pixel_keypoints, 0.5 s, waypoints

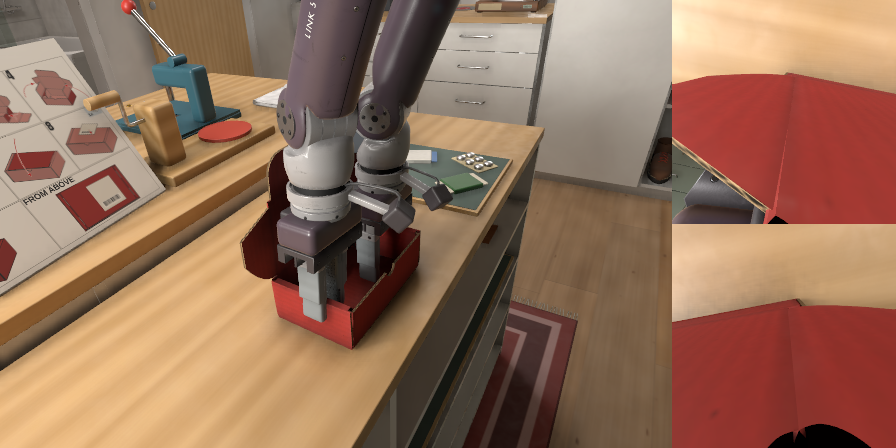R 68 52 647, 6 85 52, 55 -46 70, 63. L -14 92 526, 2 88 47, 56 -39 73, 27. Base. Camera 407, -7 -84 -53

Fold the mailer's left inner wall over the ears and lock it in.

R544451506531581508559534510 L487481515490612487476629505 B500500500
